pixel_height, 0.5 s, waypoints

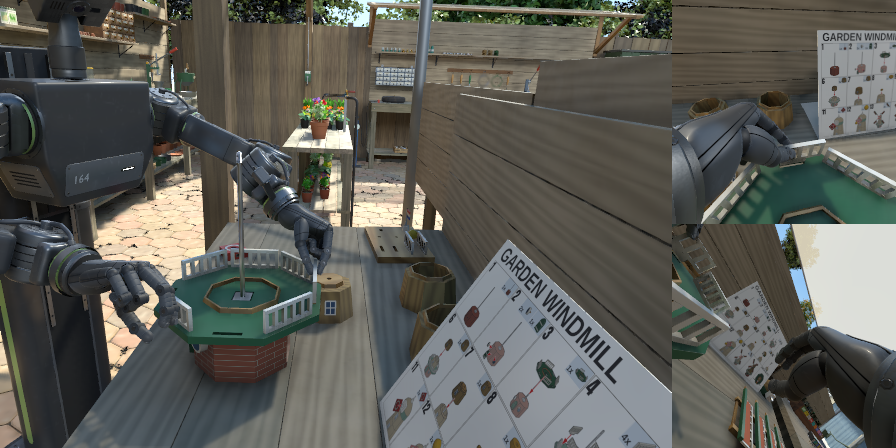R -205 295 492, 58 66 -48, 73 -68 -6, 23, tips 13 22 104, 20 57 106, 6 57 106, -8 34 56, -18 33 50. L -23 301 696, 7 76 -64, -99 -4 -16, 0, tips 12 -33 105, 14 -46 106, 6 -38 53, -9 -36 47, -18 -35 43. Base. Camera 462, 1 31 95, 100 -4 0

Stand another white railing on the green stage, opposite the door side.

R155324167500499500501t500500500i500501500r500500500l501500499 L314270155500502500501t503487496i502513495m500500500r500500500l501501501 B500501500
